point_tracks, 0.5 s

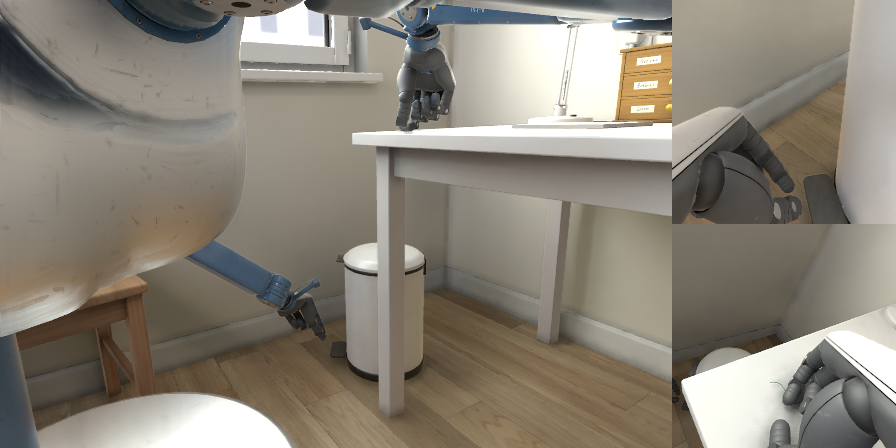R 162 -208 984, -15 96 25, 44 -16 88, 9, tips 24 45 155, 25 89 156, 9 62 105, -14 57 94, -31 55 85. L -48 351 1401, 48 84 26, 9 25 -96, 0, tips 21 -52 177, 23 -80 178, 9 -62 106, -14 -57 94, -30 -56 84. Camera 770, -3 -97 -23
0: (416.5, 76.8, 0.954)
1: (404.3, 131.5, 0.971)
2: (408.1, 131.9, 0.997)
3: (0.024, 0.045, 0.155)
4: (0.025, 0.089, 0.156)
5: (0.009, 0.062, 0.105)
6: (-0.014, 0.057, 0.094)
7: (-0.031, 0.055, 0.085)
10: (301.5, 302.2, 1.369)
11: (320.3, 333.0, 1.391)
12: (320.0, 329.9, 1.410)
13: (0.021, -0.052, 0.177)
14: (0.023, -0.080, 0.178)
15: (0.009, -0.062, 0.106)
16: (-0.014, -0.057, 0.094)
17: (-0.030, -0.056, 0.084)

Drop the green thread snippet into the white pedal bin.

0: (384.7, 80.1, 0.959)
1: (374.3, 134.5, 0.971)
2: (376.9, 134.9, 0.998)
3: (0.025, 0.045, 0.155)
4: (0.024, 0.090, 0.157)
7: (-0.030, 0.055, 0.085)
13: (0.022, -0.052, 0.177)
14: (0.023, -0.081, 0.178)
15: (0.009, -0.062, 0.105)
